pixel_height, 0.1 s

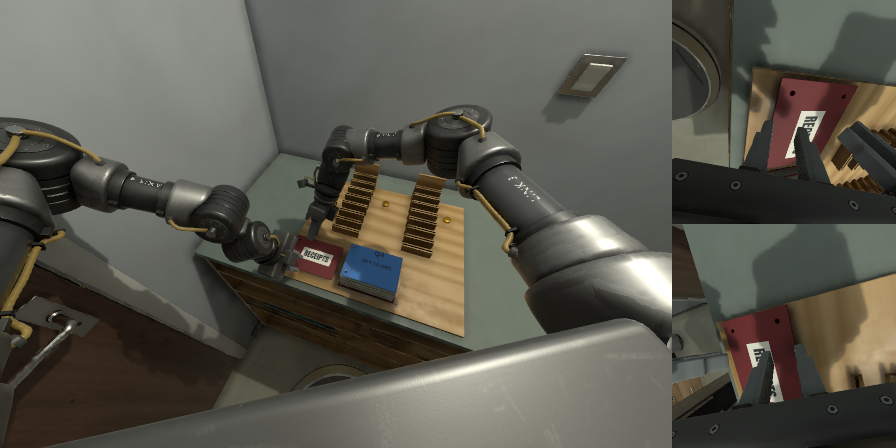R -70 558 413, -31 91 -27, 31 37 87, 26. L -112 559 312, 30 91 29, 31 -38 87, 26. Base. Camera 613, 0 78 63, 100 0 0

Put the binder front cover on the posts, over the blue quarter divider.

R312234046 L296263045 B500500500
